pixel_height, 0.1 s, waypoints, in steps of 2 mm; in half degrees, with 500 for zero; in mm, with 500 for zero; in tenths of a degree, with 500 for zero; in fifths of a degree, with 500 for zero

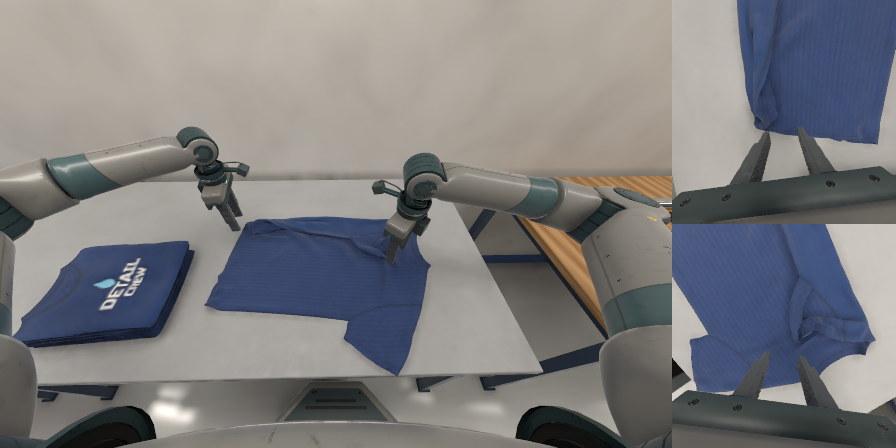R 167 518 359, 0 100 2, 66 -2 75, 51. L -315 523 483, 0 100 4, 15 4 -99, 50. Base. Head 0 48. Camera 1435, 0 75 67, 100 0 0

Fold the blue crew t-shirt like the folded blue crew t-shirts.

R388245442497509500500 L248212440496516500500 B501500500 E500499
